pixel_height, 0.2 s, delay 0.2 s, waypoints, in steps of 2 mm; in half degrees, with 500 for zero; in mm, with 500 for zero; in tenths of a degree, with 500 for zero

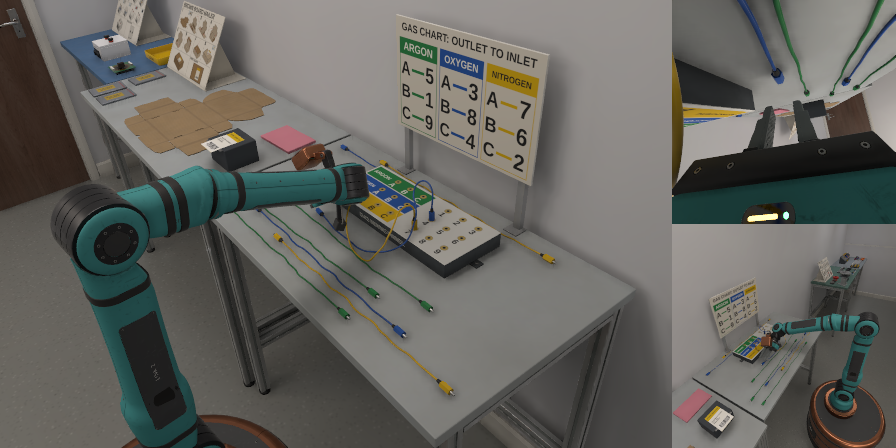R -108 777 1236, -37 57 73, -89 0 -45, 26. Base. Camera 1717, -5 57 82, 100 8 0

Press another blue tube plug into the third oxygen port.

R320209448500498500500 B500500500
